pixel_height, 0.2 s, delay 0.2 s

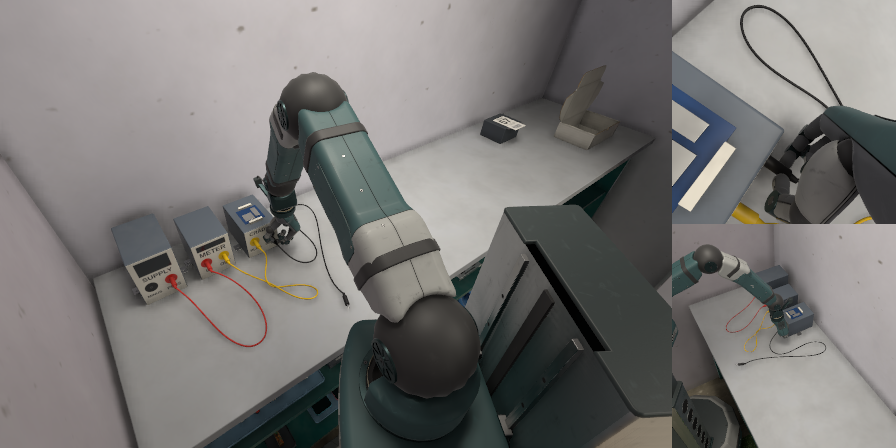R -171 715 719, -55 81 -22, 68 58 44, 2, tips 16 34 106, 19 57 109, 6 45 63. Base. Camera 758, 1 66 75, 100 -1 0

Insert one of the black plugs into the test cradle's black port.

R274245045497495498503t501498499i499504499m500499502 B500500500
